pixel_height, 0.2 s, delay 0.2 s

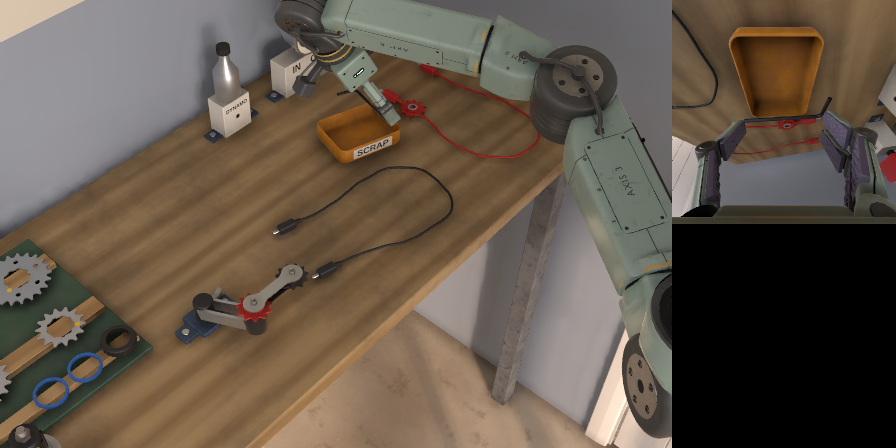R 57 869 1096, 39 86 31, -51 -7 85, 93. Camera 940, 0 72 69, 100 0 0

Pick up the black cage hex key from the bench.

R366110050500503500490
